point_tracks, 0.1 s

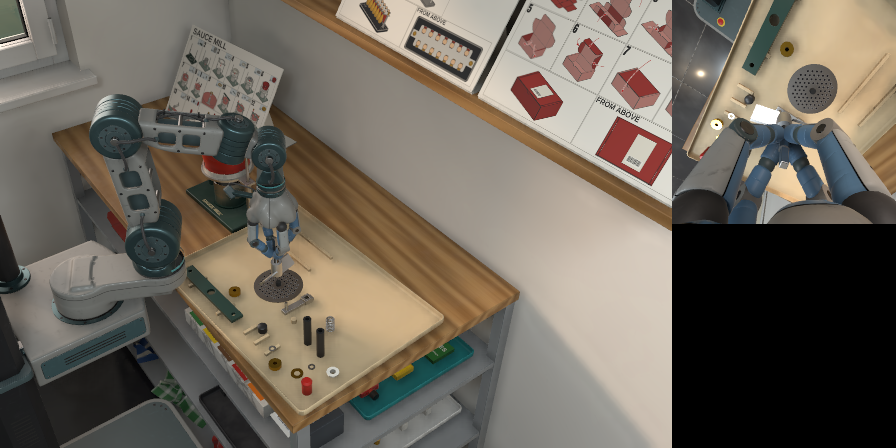R -134 55 1653, 0 78 62, 89 -28 36, 6, tips 0 -12 157, 12 0 157, 0 13 157, -13 0 157. Base. Camera 1263, 1 -78 -63
0: (271.3, 204.3, 1.578)
1: (268.6, 249.7, 1.649)
2: (279.4, 246.2, 1.658)
3: (0.000, -0.012, 0.157)
4: (0.012, 0.000, 0.157)
5: (0.000, 0.013, 0.157)
6: (-0.013, 0.000, 0.157)
base: (0.000, 0.000, 0.000)

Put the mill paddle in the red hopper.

0: (256.5, 184.7, 1.598)
1: (255.6, 230.4, 1.669)
2: (263.3, 227.1, 1.678)
3: (0.000, 0.003, 0.149)
4: (-0.009, 0.000, 0.144)
5: (0.000, -0.008, 0.144)
6: (0.008, 0.000, 0.144)
